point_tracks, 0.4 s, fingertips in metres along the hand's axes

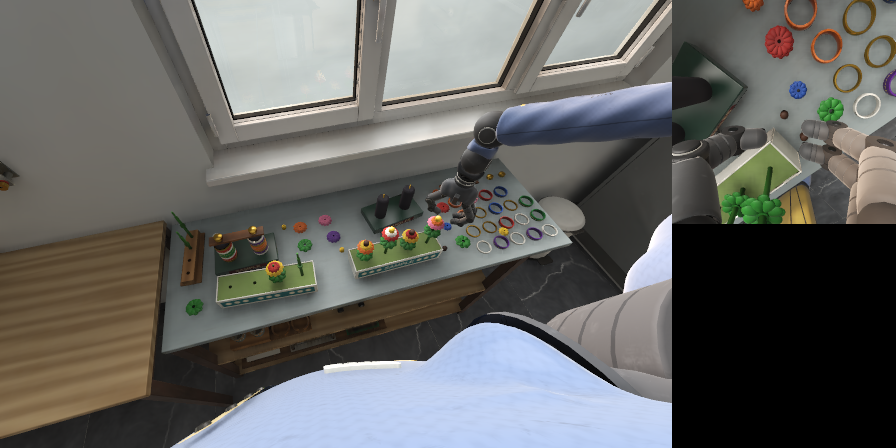R 390 -28 992, 0 57 82, 86 41 -29, 38, tips 0 -31 159, 15 29 160, -15 30 161. Base. Head -15 55. Camera 1652, -1 -57 -82
0: (456.4, 193.0, 0.894)
1: (436.5, 211.9, 1.001)
2: (452.4, 218.5, 0.984)
3 thumb: (0.000, -0.031, 0.159)
4 index: (0.015, 0.029, 0.160)
5 middle: (-0.015, 0.030, 0.161)
base: (0.000, 0.000, 0.000)
head: (-0.262, 0.960)

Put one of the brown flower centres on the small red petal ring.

0: (448.8, 207.1, 0.952)
1: (430.6, 223.3, 1.059)
2: (445.6, 229.8, 1.042)
5 middle: (-0.015, 0.030, 0.160)
head: (-0.260, 0.959)
